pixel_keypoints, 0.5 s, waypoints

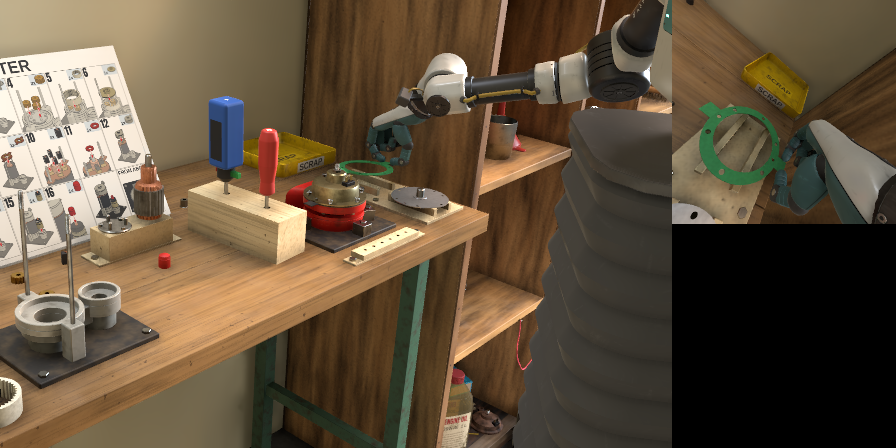R 100 -118 1681, -7 92 39, -76 -30 58, 7, tips 18 28 107, 18 56 109, 6 44 69, -10 41 61, -21 40 56. Base. Camera 557, 7 -92 -38

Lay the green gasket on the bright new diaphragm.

R588332468585423474576418471t500501499i501496498m500500500r500500500l500500500 B500500500
